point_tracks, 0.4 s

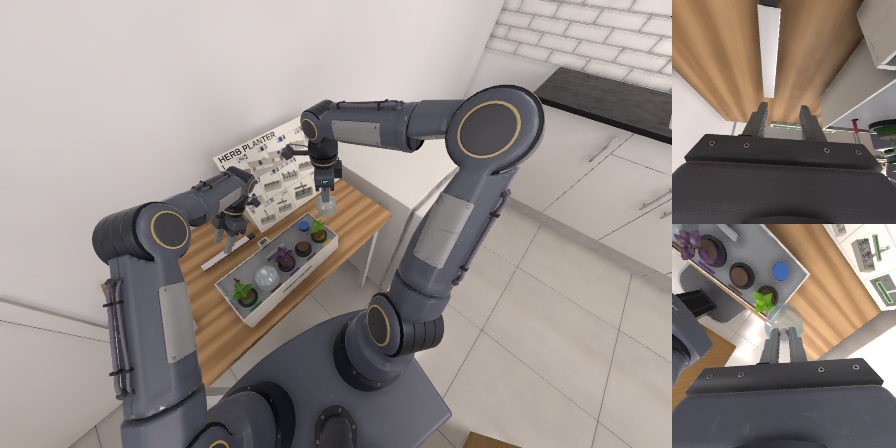R -30 -83 650, 0 59 81, -4 -81 59, 13. L -360 65 715, -40 82 40, 75 55 -38, 46. Base. Camera 710, 0 -59 -81
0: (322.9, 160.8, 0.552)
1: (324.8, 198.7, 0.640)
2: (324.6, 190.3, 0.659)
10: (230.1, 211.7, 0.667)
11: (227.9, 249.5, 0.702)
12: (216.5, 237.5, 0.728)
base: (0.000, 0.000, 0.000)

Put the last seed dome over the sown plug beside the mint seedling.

0: (294.8, 184.3, 0.514)
1: (300.9, 220.2, 0.603)
2: (301.3, 212.8, 0.619)
10: (235.3, 216.5, 0.727)
11: (227.0, 251.8, 0.747)
12: (217.2, 239.9, 0.774)
